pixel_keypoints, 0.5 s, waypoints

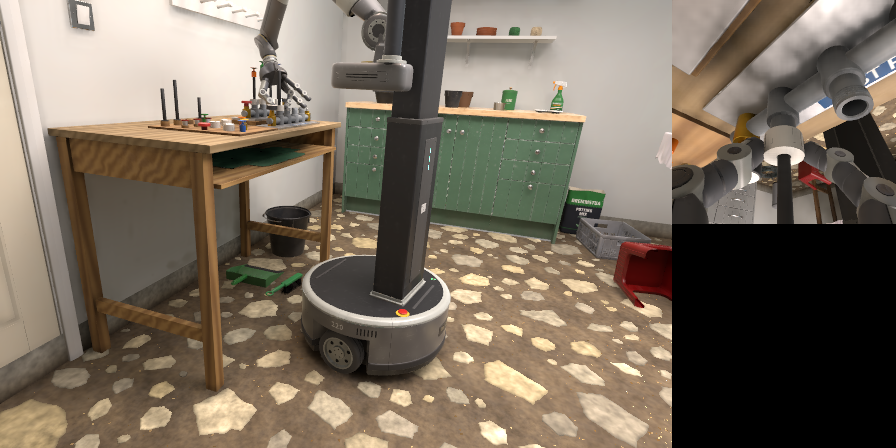R -234 -491 1639, 21 97 -13, 90 -14 40, 31, tips 0 -29 175, 30 119 162, 0 26 177, -30 120 161. Base. Camera 999, 5 -95 -32

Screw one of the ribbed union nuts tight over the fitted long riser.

R450281504439321511447320490t500518494i500487509m500472490r500485510 B500500500
